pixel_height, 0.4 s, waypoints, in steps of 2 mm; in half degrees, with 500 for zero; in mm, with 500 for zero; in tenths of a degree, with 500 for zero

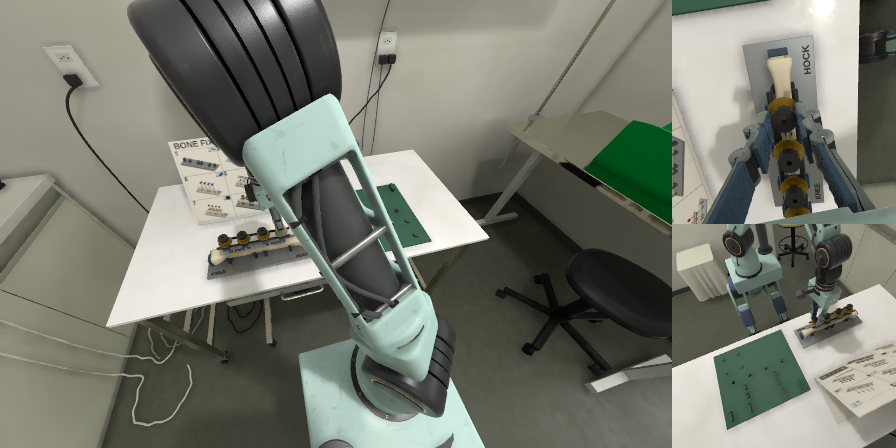R -173 523 437, 2 100 1, 37 1 -93, 27. Base. Camera 1422, 0 76 64, 100 0 0

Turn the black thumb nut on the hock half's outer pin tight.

R278224449501534500497
